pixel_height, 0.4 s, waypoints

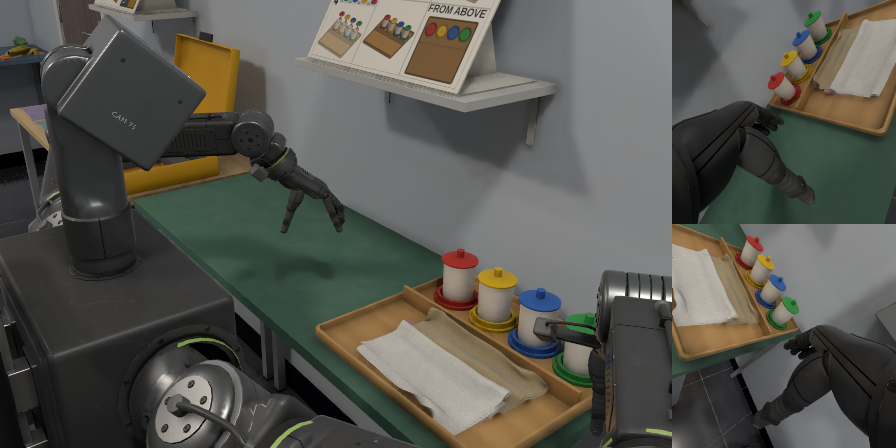R 299 483 589, 0 100 0, 41 0 91, 81, tips 12 -10 103, 18 88 105, 3 90 105, -11 90 102, -23 88 86. L -46 483 1067, 0 100 0, -100 0 -10, 81, tips 13 10 103, 18 -89 104, 3 -90 106, -11 -90 103, -23 -86 87. Base. Camera 645, 0 41 91, 100 0 0

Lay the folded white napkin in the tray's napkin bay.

R582389153501507499476t500519502i500488501m500486500r500484500l500492504 L323234153501493498479t500484501i500515501m500514500r500514500l500514506
